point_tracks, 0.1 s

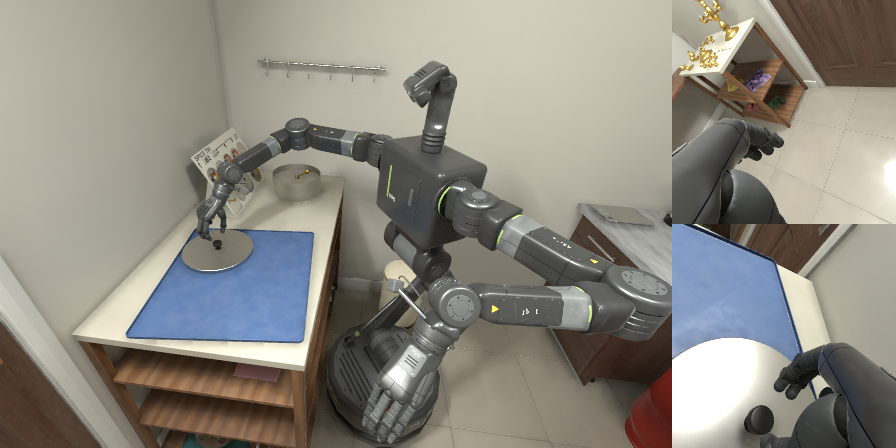R -428 34 1123, -5 83 55, -60 41 -69, 42, tips 15 19 125, 24 75 126, 7 76 126, -10 40 66, -22 39 59. L 99 321 578, -5 83 55, 72 -35 60, 96, tips 15 12 123, 21 -106 124, 4 -106 125, -13 -107 122, -28 -104 102. Base. Camera 747, 5 -84 -55
0: (208.9, 203.1, 1.057)
1: (221.8, 228.7, 1.144)
2: (206.9, 236.3, 1.102)
3: (0.015, 0.019, 0.125)
4: (0.024, 0.075, 0.126)
5: (0.007, 0.076, 0.126)
6: (-0.010, 0.040, 0.066)
7: (-0.022, 0.039, 0.059)
10: (399.8, 359.3, 0.512)
11: (407.7, 377.9, 0.613)
12: (368.6, 421.6, 0.543)
13: (0.015, 0.012, 0.123)
14: (0.021, -0.106, 0.124)
15: (0.004, -0.106, 0.125)
16: (-0.013, -0.107, 0.122)
17: (-0.028, -0.104, 0.102)
base: (0.000, 0.000, 0.000)

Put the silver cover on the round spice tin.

0: (209.3, 204.7, 1.061)
1: (222.1, 230.1, 1.148)
2: (207.3, 237.7, 1.106)
7: (-0.021, 0.039, 0.060)
10: (399.8, 359.2, 0.512)
11: (407.6, 377.9, 0.613)
12: (368.5, 421.6, 0.543)
